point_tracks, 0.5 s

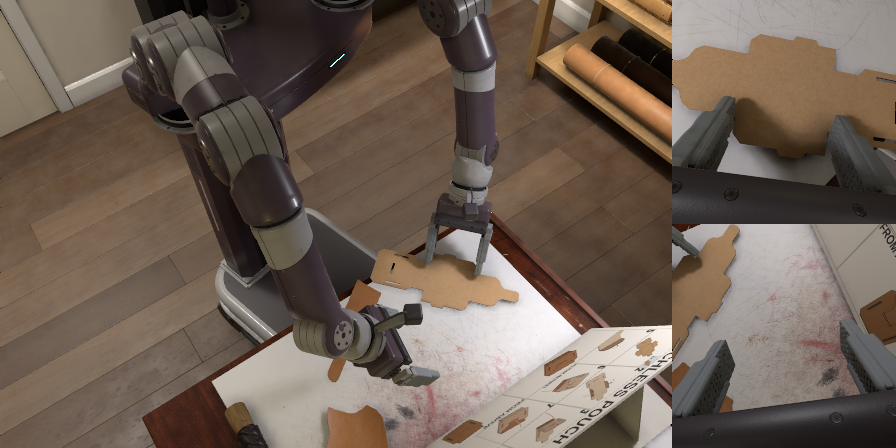R 122 196 1058, 62 24 74, 37 75 -55, 94. L 222 71 1268, -11 93 36, -95 -21 24, 83. Base. Camera 1880, -8 -58 -81
0: (368.1, 338.9, 0.968)
1: (397.7, 317.8, 1.089)
2: (429.3, 379.4, 1.026)
10: (464.7, 200.7, 1.225)
11: (426.2, 254.5, 1.281)
12: (480.3, 266.7, 1.256)
base: (0.000, 0.000, 0.000)

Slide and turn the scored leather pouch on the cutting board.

0: (368.6, 339.0, 0.969)
1: (398.0, 317.8, 1.089)
2: (429.6, 379.5, 1.026)
10: (464.6, 211.9, 1.203)
11: (435.6, 270.2, 1.260)
12: (488.5, 270.4, 1.251)
